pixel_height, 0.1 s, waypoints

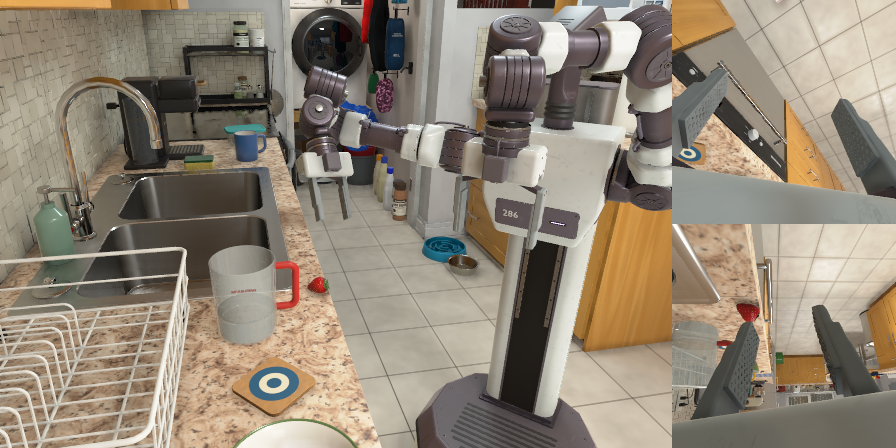R -4 397 953, 17 81 -56, 89 11 44, 52. L 248 319 716, 0 100 0, 83 0 -56, 104. Camera 491, 0 39 92, 100 0 0

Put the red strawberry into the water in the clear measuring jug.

R332225087512486511500 L493230171500500500500
